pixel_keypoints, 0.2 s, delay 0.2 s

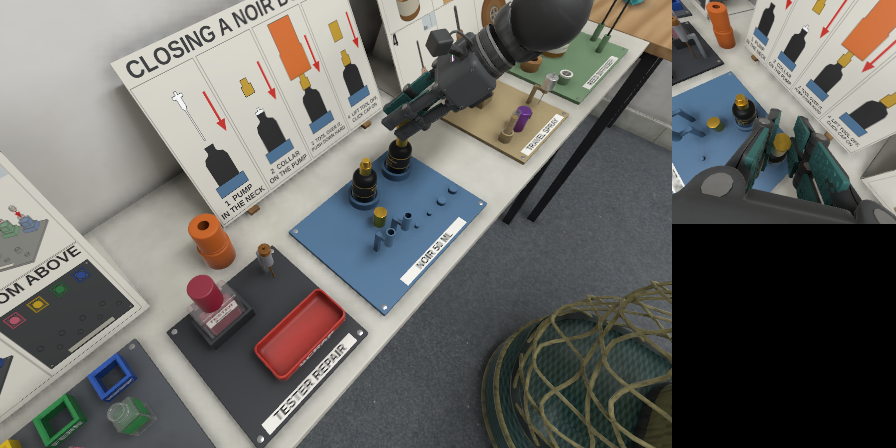R 104 -169 598, -64 36 68, 15 -81 57, 20. Base. Camera 524, -2 -56 -83

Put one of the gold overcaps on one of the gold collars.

R634277536566355510563337499 B500500500
